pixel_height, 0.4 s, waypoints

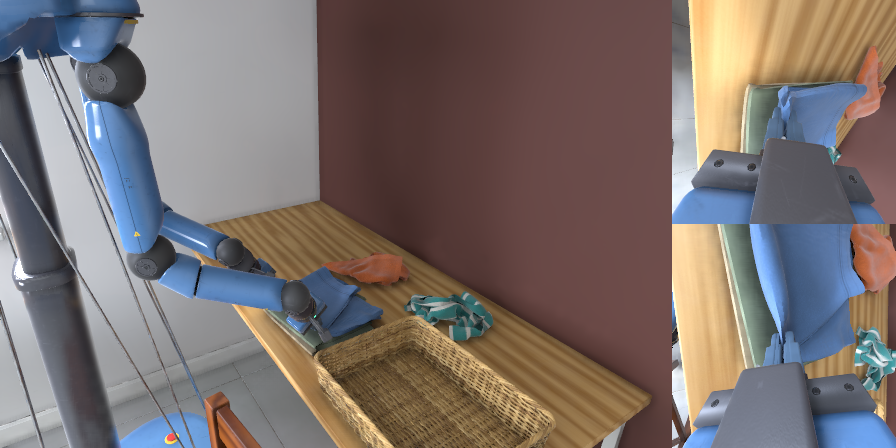R -58 739 1041, 17 76 62, 63 -57 52, 7. L -185 741 1194, 45 82 36, 63 -58 52, 8. Base. Camera 805, 0 39 92, 100 0 0

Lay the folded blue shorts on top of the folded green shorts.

R313323067500500500523 L273293064501500501523 B500500500
